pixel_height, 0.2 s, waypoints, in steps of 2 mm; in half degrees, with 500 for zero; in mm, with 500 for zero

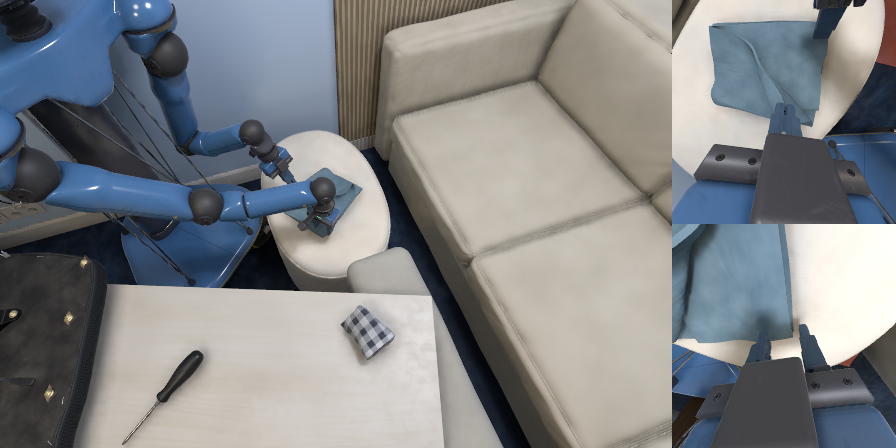R -81 1052 599, -6 100 4, 85 7 -52, 42. L -187 982 735, 40 90 -16, -66 16 -74, 3. Camera 1497, -3 86 50, 100 4 0

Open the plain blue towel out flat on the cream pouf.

R323226223500500500500 L291182258500500500498
